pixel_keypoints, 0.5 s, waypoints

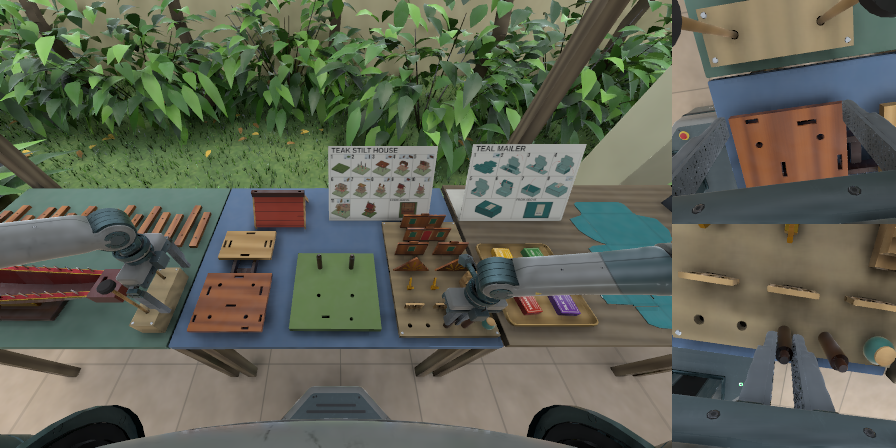R 336 277 706, 0 64 77, 100 0 1, 16. L -461 177 700, 0 64 77, 0 -77 64, 128. Base. Head 0 50. Camera 1550, 0 -64 -77

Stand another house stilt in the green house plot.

R633608465611634469617634469 L315558501350557501328629500 B500500500 E500498
